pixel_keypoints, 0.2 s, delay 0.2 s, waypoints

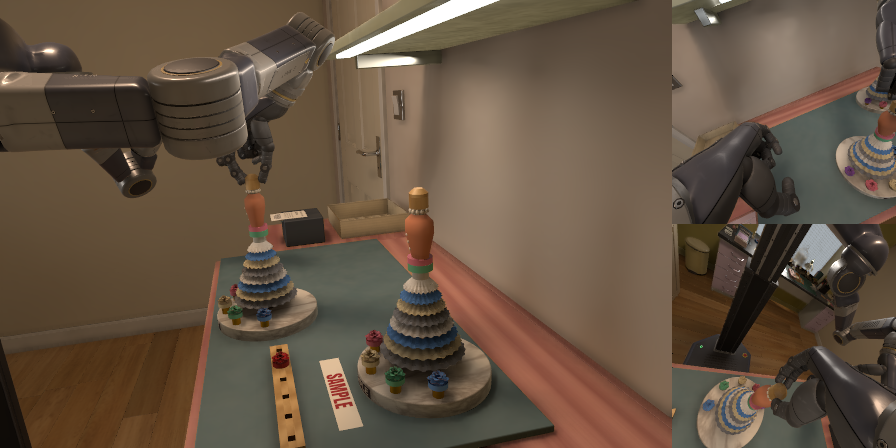R -144 -83 811, 7 96 27, -96 -1 27, 20, tips 15 29 124, 24 64 126, 7 64 126, -10 40 66, -21 39 59. L -200 -123 1024, 13 99 -7, -98 12 -16, 22, tips 17 -21 107, 17 -72 108, 6 -44 74, -10 -40 66, -21 -39 60. Base. Camera 1245, -7 -96 -27

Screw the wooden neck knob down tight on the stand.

R408320501420427497413426503t501516495i498487497m499490496r500500495l501500497 L401334499397416499419413500t500500500i500500500m500500500r500500500l500500500 B501500500
